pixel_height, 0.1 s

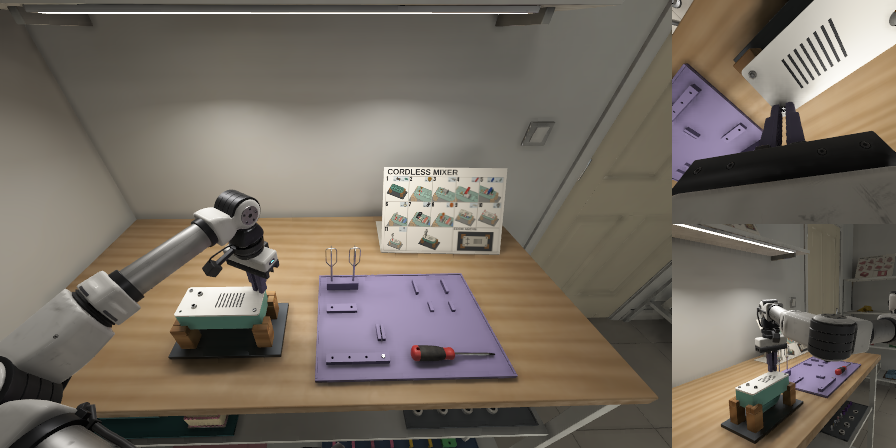R -187 492 406, 0 100 0, -91 0 41, 7. Base. Camera 632, 0 60 80, 100 0 0

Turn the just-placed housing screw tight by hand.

R258285140500500500515
